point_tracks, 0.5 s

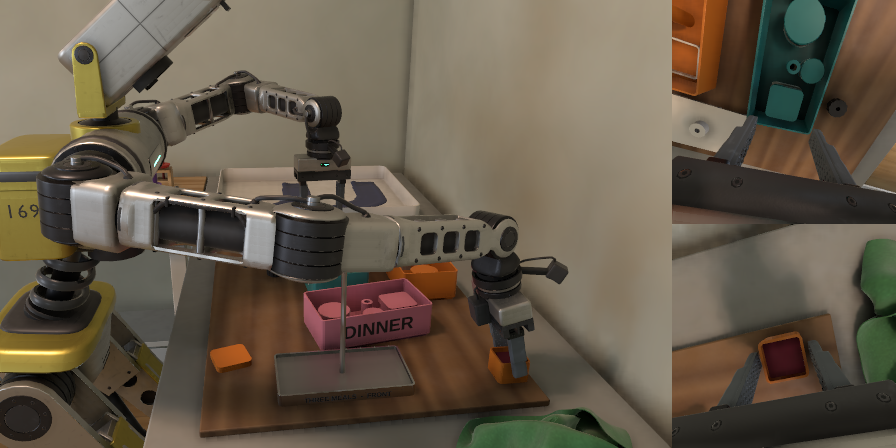R 266 203 886, 24 90 36, 14 33 -93, 57. L -30 -27 1223, -2 94 33, -97 7 -24, 63. Base. Camera 1310, 2 -94 -34
0: (498.0, 287.7, 0.843)
1: (498.4, 341.8, 0.923)
2: (519.7, 369.5, 0.850)
10: (321.4, 154.6, 1.183)
11: (301.5, 211.6, 1.213)
12: (340.0, 209.2, 1.232)
base: (0.000, 0.000, 0.000)

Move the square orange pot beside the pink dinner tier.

0: (498.1, 287.7, 0.843)
1: (499.2, 342.8, 0.920)
2: (518.9, 368.3, 0.853)
